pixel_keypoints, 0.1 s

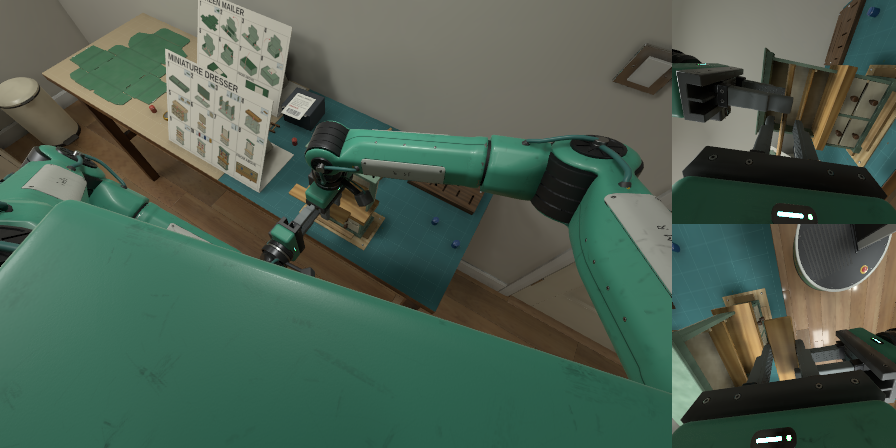R -13 -37 726, 0 46 89, -56 74 -38, 34. L -53 -34 734, 55 -74 39, 1 47 88, 28. Base. Camera 852, 0 -46 -89

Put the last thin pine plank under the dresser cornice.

R493430500499465497488485502 L449530505480480505478464506 B500500500
